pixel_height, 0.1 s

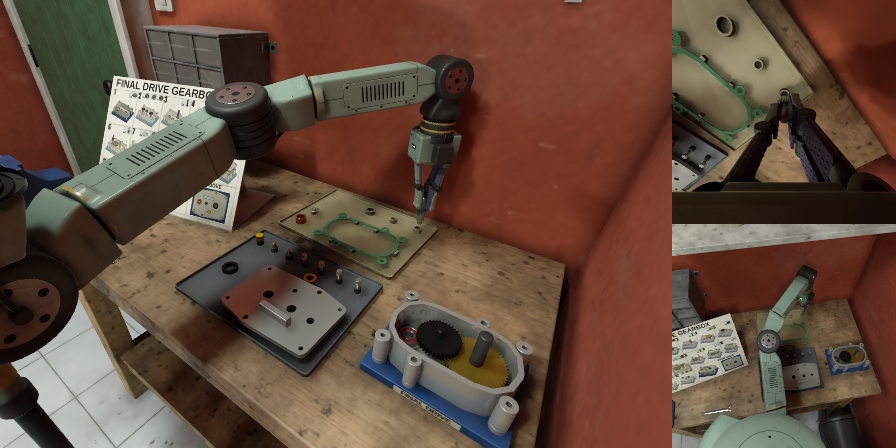R 200 344 645, 0 100 0, 98 0 21, 10. Base. Camera 432, 2 54 84, 100 -4 0

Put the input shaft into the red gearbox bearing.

R423197105500505500490 B500500500
